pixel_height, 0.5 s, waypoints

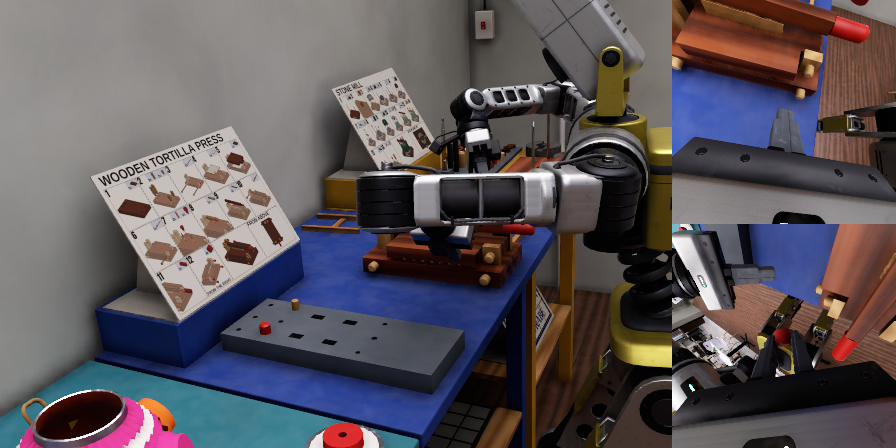R 270 439 1380, 5 77 -64, 11 63 77, 20. L 190 533 1301, 30 75 59, 89 0 -45, 0. Base. Camera 643, -3 33 95, 100 9 0

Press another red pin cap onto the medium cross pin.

R501200154505447577480 L483261067501502499500 B500500500
